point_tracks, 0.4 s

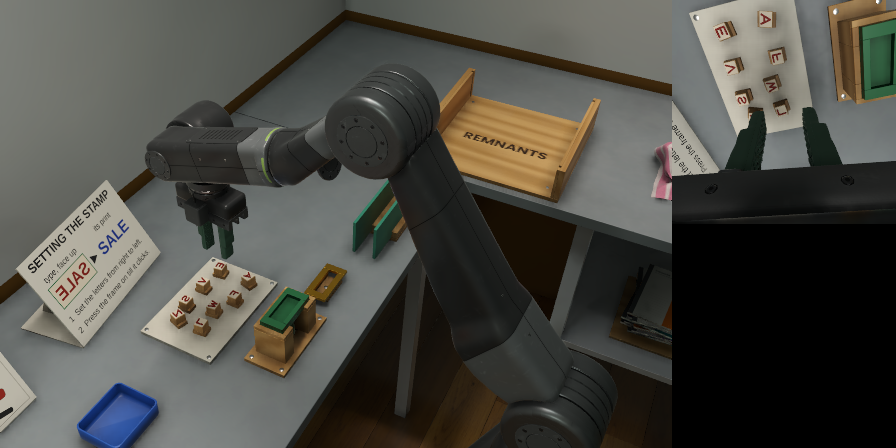R -197 36 1231, 0 77 64, 81 37 -44, 32. Base. Camera 995, 1 -77 -64
0: (208.6, 187.0, 1.153)
1: (205.1, 238.6, 1.242)
2: (228.2, 250.6, 1.219)
base: (0.000, 0.000, 0.000)

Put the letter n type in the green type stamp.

0: (158.6, 217.6, 1.173)
1: (160.2, 264.9, 1.264)
2: (177.9, 280.1, 1.236)
